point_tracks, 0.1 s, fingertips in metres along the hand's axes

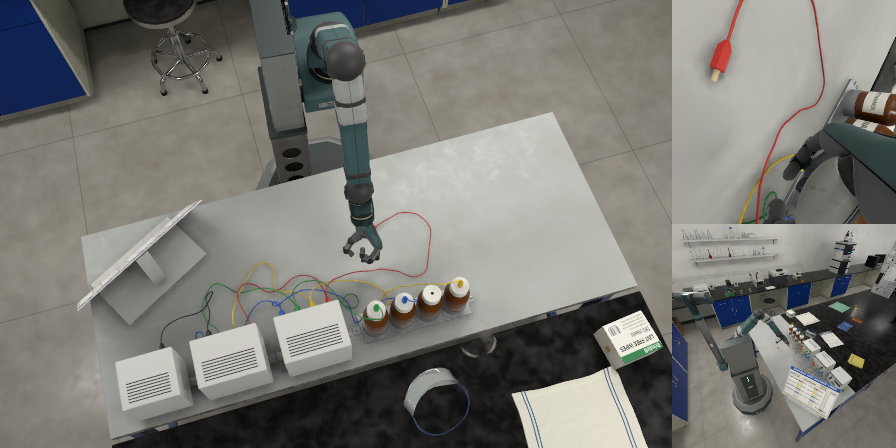R 56 104 2000, -50 76 42, 87 41 29, 14, tips 18 27 107, 17 67 108, 7 44 74. Base. Camera 1943, -3 -41 -91
0: (376.6, 227.5, 1.950)
1: (349.5, 257.0, 1.995)
2: (359.6, 261.7, 2.005)
3 thumb: (0.018, 0.027, 0.107)
4 index: (0.017, 0.067, 0.108)
5 middle: (0.007, 0.044, 0.074)
base: (0.000, 0.000, 0.000)

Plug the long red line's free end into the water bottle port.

0: (375.9, 227.9, 1.950)
1: (348.8, 257.3, 1.995)
2: (359.0, 262.0, 2.005)
3 thumb: (0.018, 0.026, 0.107)
base: (0.036, 0.000, -0.031)
